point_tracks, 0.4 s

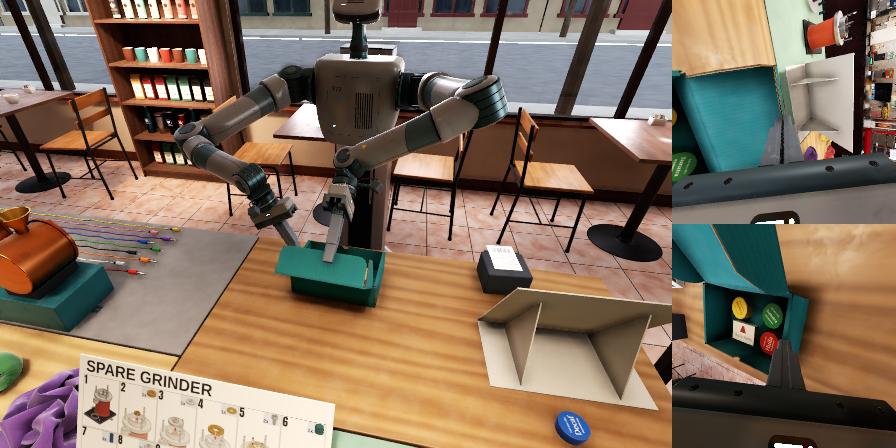R -112 81 1075, 48 79 38, -84 29 46, 0. L -17 82 848, -21 93 -30, -17 -34 -93, 2. Base. Camera 756, -1 -83 -56
0: (276.5, 218.1, 1.030)
1: (300.7, 249.0, 1.071)
2: (295.4, 250.7, 1.080)
10: (338.2, 210.9, 0.884)
11: (327.0, 256.1, 0.838)
12: (328.7, 258.4, 0.858)
base: (0.000, 0.000, 0.000)

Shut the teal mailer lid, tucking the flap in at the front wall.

0: (277.1, 221.0, 1.034)
1: (300.6, 251.8, 1.076)
2: (295.3, 253.4, 1.085)
10: (339.2, 195.8, 0.870)
11: (329.3, 243.4, 0.841)
12: (331.1, 244.6, 0.861)
